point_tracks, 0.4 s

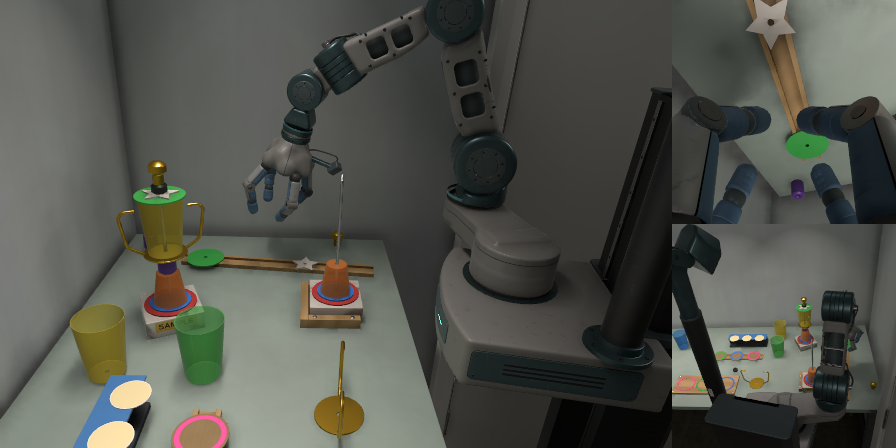R -128 -37 1047, -29 84 47, -86 -1 -51, 58, tips 0 -28 158, 28 0 158, 0 49 158, -49 0 157. Base. Camera 553, 5 -91 -41
0: (289.1, 155.4, 0.991)
1: (291.7, 206.3, 1.067)
2: (258.1, 205.2, 1.027)
3: (0.000, -0.028, 0.158)
4: (0.028, 0.000, 0.158)
5: (0.000, 0.049, 0.158)
6: (-0.049, 0.000, 0.157)
base: (0.000, 0.000, 0.000)

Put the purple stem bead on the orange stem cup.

0: (241.4, 161.3, 1.019)
1: (247.3, 210.4, 1.095)
2: (213.2, 210.4, 1.053)
3: (0.000, -0.029, 0.158)
